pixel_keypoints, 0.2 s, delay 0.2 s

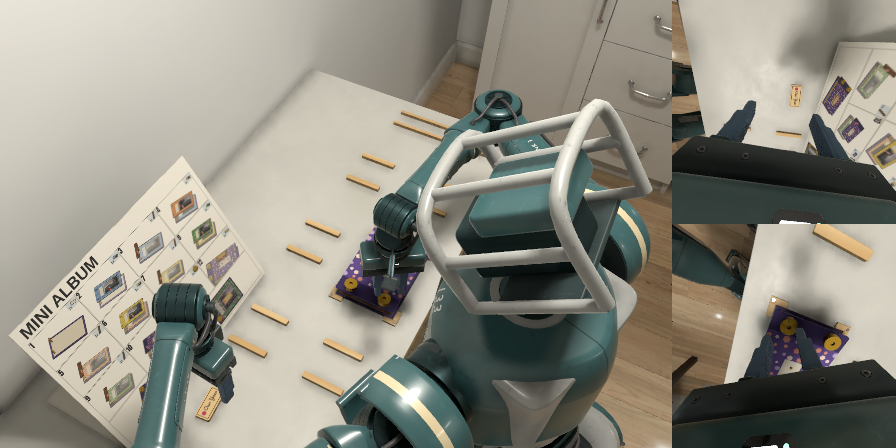R 100 120 1310, 0 64 77, -99 8 -7, 33. L -203 243 1077, 1 64 77, -84 -41 35, 75. Base. Camera 1149, 0 -63 -77

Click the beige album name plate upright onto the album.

R582470498588525503565542493 L356674533359696540378768520 B500500500
